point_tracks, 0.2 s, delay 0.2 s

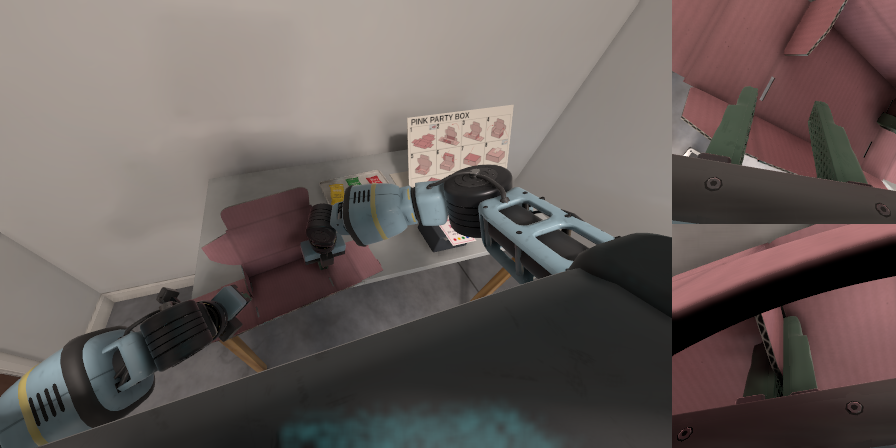R -38 122 720, -3 59 81, 94 -25 22, 2. L -222 187 545, 0 16 99, 68 -73 12, 40. Base. Head -17 49. Camera 1416, 0 -66 -75
0: (322.0, 242.7, 0.623)
1: (318.8, 264.9, 0.717)
2: (325.9, 262.8, 0.722)
10: (209.4, 318.1, 0.426)
11: (246.4, 295.8, 0.548)
12: (227.2, 316.2, 0.541)
base: (0.000, 0.000, 0.000)
head: (-0.300, 0.851)

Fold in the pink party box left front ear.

0: (322.4, 246.2, 0.636)
1: (320.0, 268.6, 0.729)
2: (326.3, 266.6, 0.733)
10: (214.3, 375.7, 0.400)
11: (242.0, 343.2, 0.523)
12: (225.2, 371.3, 0.505)
head: (-0.298, 0.850)
